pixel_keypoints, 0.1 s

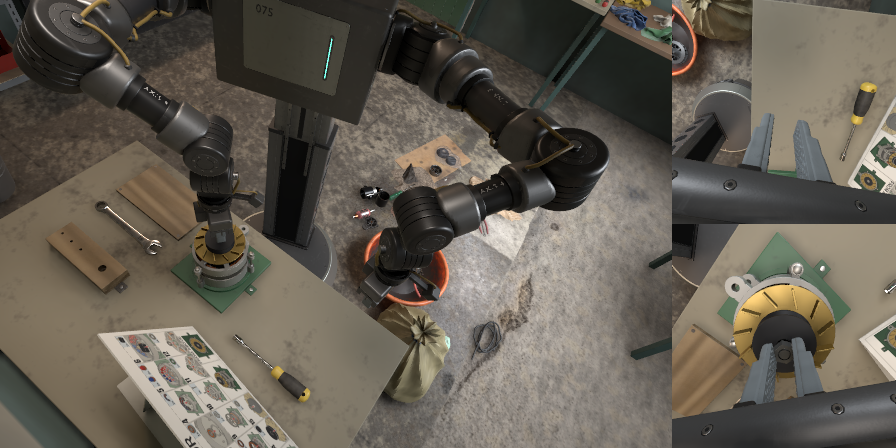R -271 21 904, -18 56 81, 33 81 -48, 18. L 78 155 824, -19 55 81, -67 53 -52, 22. Base. Camera 973, 18 -55 -81

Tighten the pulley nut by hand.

R380466500385507496382517504 L552569500529617500541598500 B500500500
